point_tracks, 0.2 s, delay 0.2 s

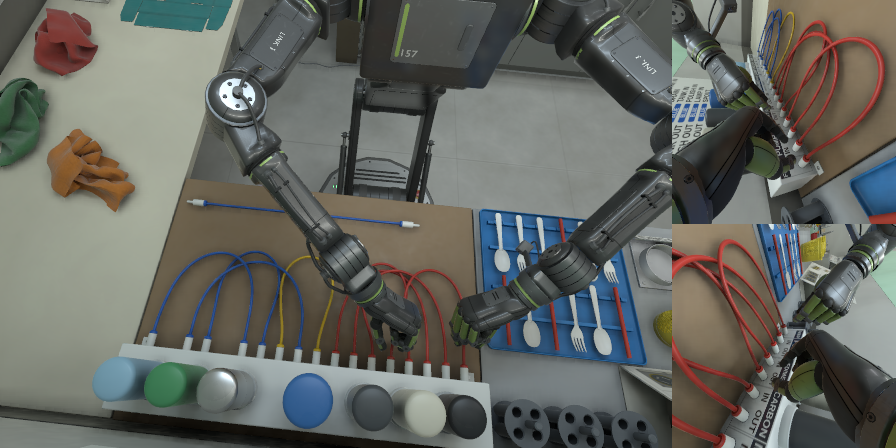R 106 227 690, -6 89 45, 100 5 3, 9, tips 16 30 124, 15 65 126, 7 43 73, -10 41 63, -21 38 57. L 253 224 700, -9 88 46, 99 11 -2, 10, tips 15 -29 124, 15 -65 125, 7 -44 74, -10 -40 66, -22 -39 59. Base. Camera 810, 3 -40 -92
0: (399.9, 292.3, 0.636)
1: (383.5, 343.4, 0.690)
2: (398.8, 344.1, 0.691)
3: (0.016, 0.030, 0.124)
4: (0.015, 0.065, 0.126)
5: (0.007, 0.043, 0.073)
6: (-0.010, 0.041, 0.063)
7: (-0.021, 0.038, 0.057)
10: (484.8, 290.1, 0.645)
11: (475.5, 341.3, 0.700)
12: (459.7, 339.5, 0.701)
13: (0.015, -0.029, 0.124)
14: (0.015, -0.065, 0.125)
15: (0.007, -0.044, 0.074)
16: (-0.010, -0.040, 0.066)
17: (-0.022, -0.039, 0.059)
base: (0.000, 0.000, 0.000)

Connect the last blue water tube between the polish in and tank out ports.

0: (393.7, 285.8, 0.640)
1: (373.6, 335.7, 0.695)
2: (389.0, 338.0, 0.694)
3: (0.015, 0.029, 0.124)
6: (-0.010, 0.041, 0.066)
7: (-0.021, 0.039, 0.059)
10: (477.8, 284.2, 0.649)
11: (472.5, 334.3, 0.705)
12: (456.9, 334.1, 0.705)
17: (-0.021, -0.039, 0.059)
